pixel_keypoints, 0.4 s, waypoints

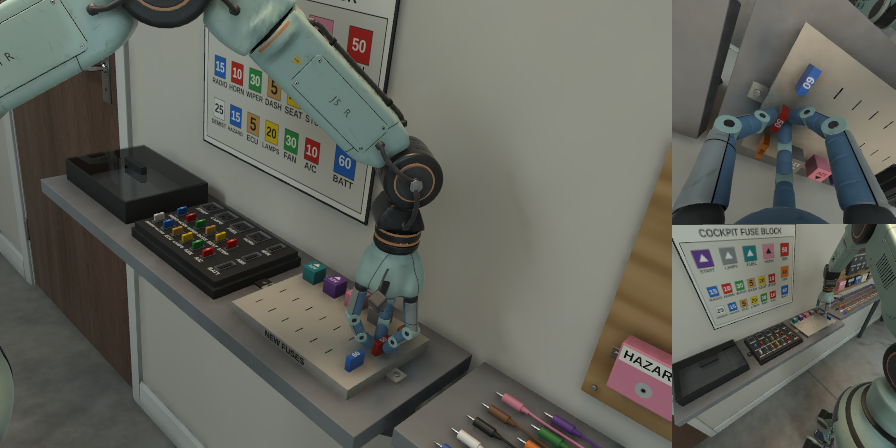R 61 160 853, -11 89 44, -70 -38 61, 12, tips 0 -17 147, 12 7 147, -9 6 147. Base. Camera 552, 11 -89 -44

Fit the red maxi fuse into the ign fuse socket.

R554530493552651492532634495t500527483i469482474m531481471 B500500500
